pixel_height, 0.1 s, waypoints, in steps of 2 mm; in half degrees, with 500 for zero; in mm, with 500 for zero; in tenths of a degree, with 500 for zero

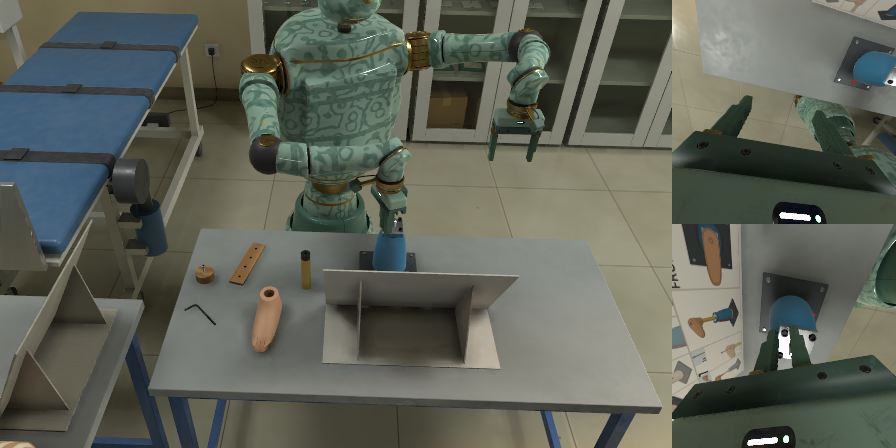R 141 965 1201, 0 100 0, -36 0 93, 16. L 450 805 1290, 0 100 -1, -100 0 3, 85. Base. Camera 1868, 1 62 78, 100 -1 0

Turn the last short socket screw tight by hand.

R386217463500485500500 L509155531500499501500 B500499500
